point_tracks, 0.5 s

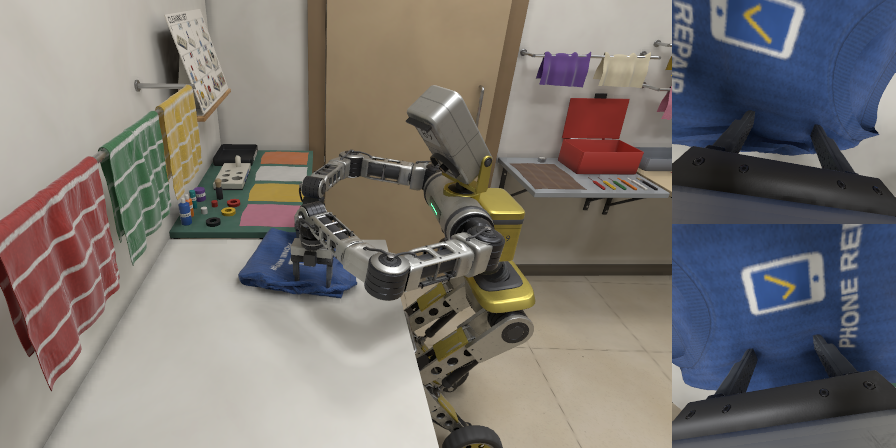R -70 75 1371, -2 88 47, -99 -9 13, 79. L -65 159 1213, -3 88 48, 99 10 -12, 79. Base. Camera 1526, 2 -88 -48
0: (312.7, 212.9, 1.314)
1: (328.2, 248.2, 1.365)
2: (297.7, 245.1, 1.378)
10: (311.8, 243.0, 1.156)
11: (329.1, 281.6, 1.207)
12: (294.6, 277.6, 1.220)
base: (0.000, 0.000, 0.000)

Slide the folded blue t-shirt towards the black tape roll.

0: (312.5, 213.8, 1.316)
1: (328.3, 248.9, 1.366)
2: (297.8, 245.9, 1.380)
10: (311.5, 243.4, 1.156)
11: (328.9, 282.0, 1.207)
12: (294.4, 278.0, 1.220)
base: (0.006, 0.000, 0.000)
